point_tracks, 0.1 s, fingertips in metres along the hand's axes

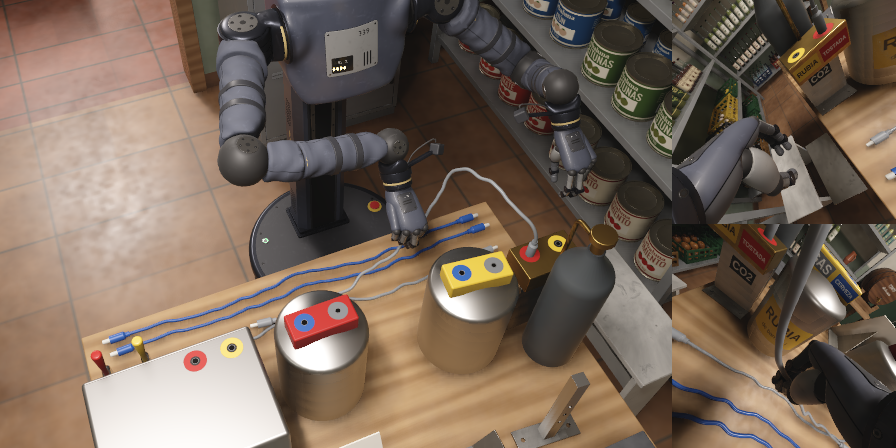R 157 36 1545, -4 61 79, 39 74 -55, 0, tips 16 46 124, 25 49 125, 7 46 125, -10 43 56, -22 42 51. L 495 -87 1585, 1 60 80, -39 -74 55, 28, tips 15 -25 124, 24 -68 125, 6 -68 126, -10 -40 66, -22 -39 59. Base. Camera 2165, 1 -60 -80
0: (415.1, 204.2, 1.450)
1: (406.1, 236.1, 1.550)
2: (410.2, 243.0, 1.539)
3 thumb: (0.016, 0.046, 0.124)
4 index: (0.025, 0.049, 0.125)
5 middle: (0.007, 0.046, 0.125)
6 ring: (-0.010, 0.043, 0.056)
7 little: (-0.022, 0.042, 0.051)
10: (573.0, 146.6, 1.488)
11: (553.2, 176.0, 1.598)
12: (565.4, 191.3, 1.572)
13 thumb: (0.015, -0.025, 0.124)
14 index: (0.024, -0.068, 0.125)
15 middle: (0.006, -0.068, 0.126)
16 ring: (-0.010, -0.040, 0.066)
17 little: (-0.022, -0.039, 0.059)
base: (0.000, 0.000, 0.000)

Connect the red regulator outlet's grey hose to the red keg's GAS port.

0: (407.4, 211.8, 1.451)
1: (399.0, 243.1, 1.552)
2: (402.7, 250.2, 1.540)
3 thumb: (0.016, 0.060, 0.118)
4 index: (0.022, 0.040, 0.121)
5 middle: (0.005, 0.039, 0.120)
6 ring: (-0.010, 0.044, 0.055)
7 little: (-0.021, 0.041, 0.051)
10: (572.9, 146.6, 1.488)
11: (553.1, 175.9, 1.598)
12: (565.4, 191.3, 1.571)
13 thumb: (0.015, -0.026, 0.124)
14 index: (0.024, -0.069, 0.126)
16 ring: (-0.010, -0.040, 0.067)
17 little: (-0.021, -0.040, 0.059)
